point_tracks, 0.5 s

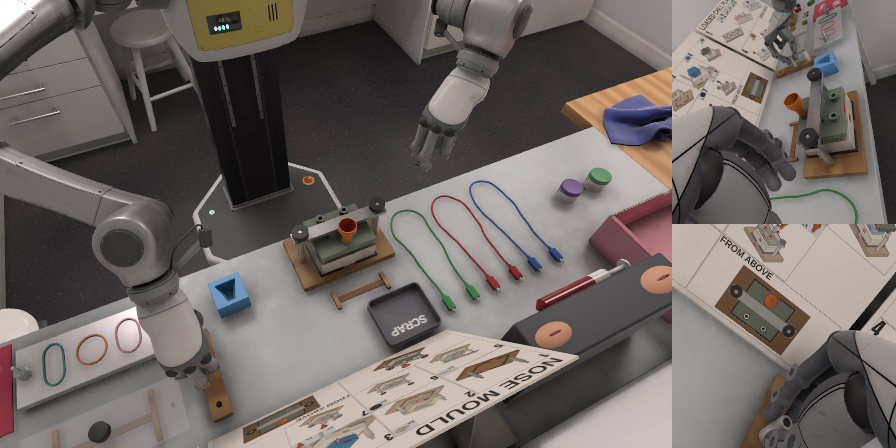R -204 213 669, -1 59 81, 43 73 -53, 7, tips 16 38 134, 26 59 135, 7 63 136, -11 47 60. L 168 -130 768, -1 59 81, 57 -66 49, 39, tips 14 -23 134, 25 -79 135, 6 -78 135, -11 -44 71. Base. Camera 716, 1 -59 -81
0: (182.5, 329.7, 0.573)
1: (201.2, 352.3, 0.677)
2: (206.0, 368.1, 0.662)
3: (0.016, 0.038, 0.134)
4: (0.026, 0.059, 0.135)
5: (0.007, 0.063, 0.136)
6: (-0.011, 0.047, 0.060)
10: (444.2, 94.1, 0.672)
11: (437.2, 140.8, 0.783)
12: (421.7, 159.9, 0.754)
13: (0.014, -0.023, 0.134)
14: (0.025, -0.079, 0.135)
15: (0.006, -0.078, 0.135)
16: (-0.011, -0.044, 0.071)
base: (0.000, 0.000, 0.000)

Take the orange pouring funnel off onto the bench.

0: (177.7, 318.5, 0.548)
1: (196.2, 337.8, 0.657)
2: (204.8, 366.4, 0.632)
3: (0.015, 0.026, 0.134)
4: (0.026, 0.074, 0.135)
5: (0.007, 0.074, 0.136)
6: (-0.011, 0.044, 0.070)
10: (444.2, 94.0, 0.672)
11: (437.2, 140.7, 0.783)
12: (421.7, 159.9, 0.754)
14: (0.025, -0.078, 0.136)
15: (0.006, -0.079, 0.135)
